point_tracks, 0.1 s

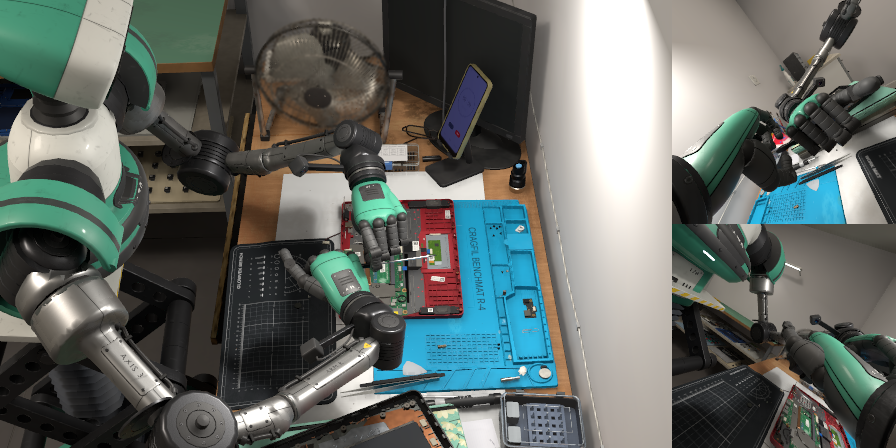R -43 89 1539, -35 11 93, -29 -96 0, 0, tips 54 100 77, 23 46 56, 5 45 53, -13 42 46, -29 41 43. L 59 72 1493, 14 98 14, -12 -13 98, 15, tips 17 -26 106, 17 -68 107, 6 -43 74, -10 -40 66, -22 -39 60. Base. Camera 1246, -6 -73 -68
0: (334.9, 274.8, 1.428)
1: (309.7, 285.7, 1.539)
2: (305.9, 273.5, 1.539)
3: (0.054, 0.100, 0.077)
4: (0.023, 0.046, 0.056)
5: (0.005, 0.045, 0.053)
6: (-0.013, 0.042, 0.046)
7: (-0.029, 0.041, 0.043)
10: (363.4, 192.9, 1.475)
11: (372.3, 268.6, 1.510)
12: (375.8, 272.6, 1.476)
13: (0.017, -0.026, 0.106)
14: (0.017, -0.068, 0.107)
15: (0.006, -0.043, 0.074)
16: (-0.010, -0.040, 0.066)
17: (-0.022, -0.039, 0.060)
base: (0.000, 0.000, 0.000)

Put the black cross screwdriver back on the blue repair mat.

0: (334.9, 274.7, 1.428)
1: (309.7, 285.7, 1.539)
2: (305.9, 273.5, 1.539)
3: (0.055, 0.100, 0.077)
4: (0.023, 0.048, 0.055)
5: (0.005, 0.047, 0.052)
6: (-0.013, 0.044, 0.046)
7: (-0.029, 0.042, 0.043)
10: (363.3, 192.9, 1.475)
11: (372.6, 269.0, 1.506)
12: (375.4, 272.1, 1.479)
13: (0.017, -0.031, 0.106)
14: (0.017, -0.063, 0.107)
15: (0.006, -0.043, 0.075)
16: (-0.010, -0.040, 0.065)
17: (-0.021, -0.039, 0.059)
